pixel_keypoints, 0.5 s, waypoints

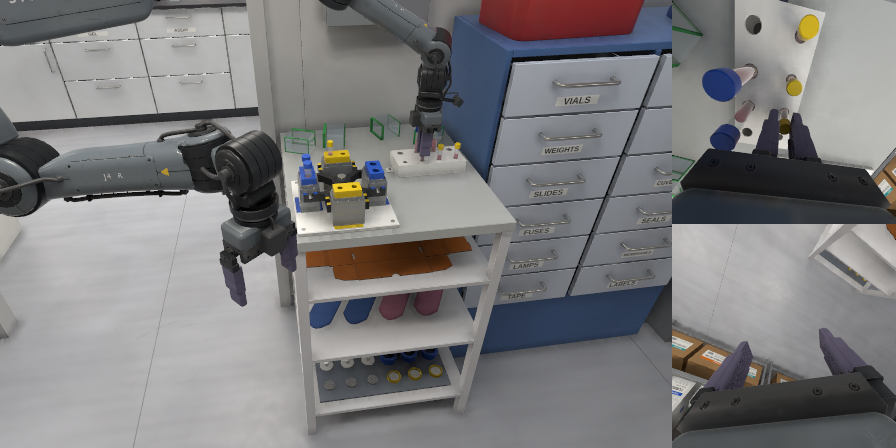R -114 87 736, 1 81 59, 67 -44 60, 94. L 248 -210 1310, 0 81 59, 15 58 -80, 18. Base. Camera 679, -1 -81 -59

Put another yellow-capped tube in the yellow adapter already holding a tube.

R420488500 L592320493588384499585378488 B500500500
